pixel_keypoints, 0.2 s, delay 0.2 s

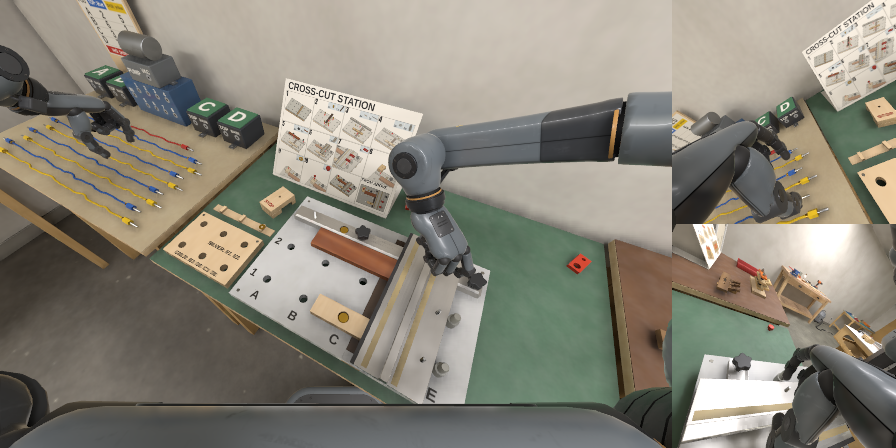R 208 77 529, 7 62 78, 45 68 -58, 28, tips 17 16 109, 27 77 110, 6 44 75, -13 40 67. L -499 -182 586, 1 60 80, -28 77 -58, 28, tips 17 -16 123, 26 -77 125, 6 -44 75, -13 -40 66. Base. Head 0 53. Camera 624, 0 -60 -80

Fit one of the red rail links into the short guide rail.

R661496557635539539637561549t501512497i500489495m500500497r500500497 L235299498t500500500i500499500m500500500r500500500 B500500500 E501500
